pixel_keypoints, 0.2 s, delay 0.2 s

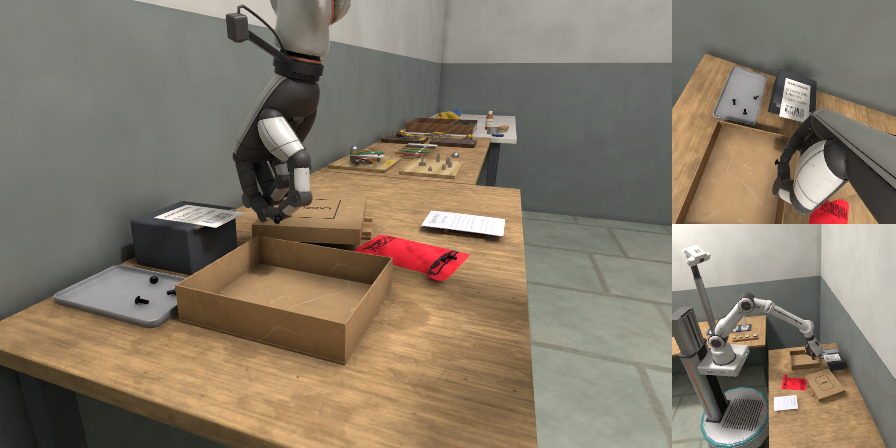R -70 -4 596, 26 96 -3, -68 20 70, 0, tips 25 56 154, 27 76 156, 9 64 89, -14 60 80, -31 59 73. Base. Camera 283, 1 -95 -33

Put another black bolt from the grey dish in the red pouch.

R465370521487489512482493518t500503499i500497499m500500501r500500500l501500500 B500500500
